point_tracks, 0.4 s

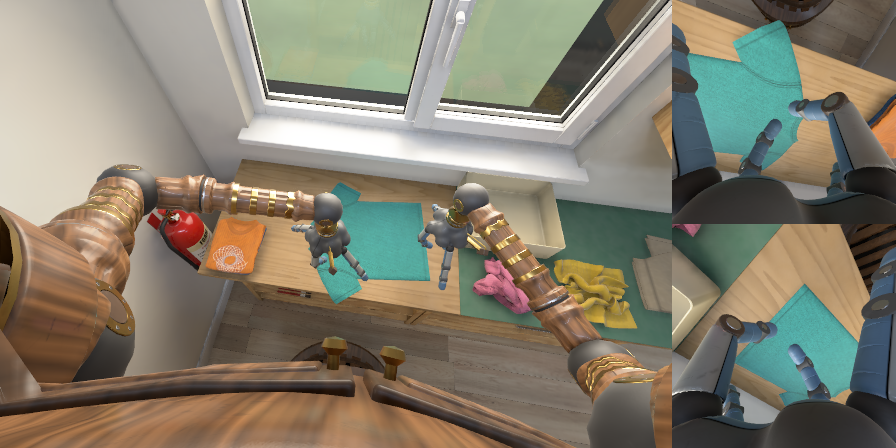R 335 71 993, 0 47 88, -100 -6 4, 30, tips 0 -27 177, 141 0 162, 0 23 176, -141 0 162. L -25 97 983, 0 47 88, -60 71 -38, 21, tips 0 23 176, 142 0 161, 0 -18 174, -143 0 160. Base. Camera 1897, 0 -47 -88
0: (448.2, 228.2, 0.887)
1: (443.8, 245.1, 0.992)
2: (428.6, 244.0, 0.994)
3: (0.000, -0.027, 0.177)
4: (0.141, 0.000, 0.162)
5: (0.000, 0.023, 0.176)
6: (-0.141, 0.000, 0.162)
10: (326.7, 237.0, 0.877)
11: (323.7, 257.4, 0.976)
12: (331.2, 248.1, 0.991)
13: (0.000, 0.023, 0.176)
14: (0.142, 0.000, 0.161)
15: (0.000, -0.018, 0.174)
16: (-0.143, 0.000, 0.160)
base: (0.000, 0.000, 0.000)

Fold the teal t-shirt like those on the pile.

0: (444.9, 237.4, 0.887)
1: (442.0, 253.5, 0.992)
2: (424.5, 252.5, 0.994)
3: (0.000, -0.028, 0.178)
4: (0.146, 0.000, 0.158)
5: (0.000, 0.028, 0.179)
6: (-0.146, 0.000, 0.158)
10: (332.3, 250.3, 0.870)
11: (325.2, 269.6, 0.968)
12: (339.8, 259.6, 0.984)
13: (0.000, 0.029, 0.179)
14: (0.146, 0.000, 0.157)
15: (0.000, -0.029, 0.179)
16: (-0.146, 0.000, 0.157)
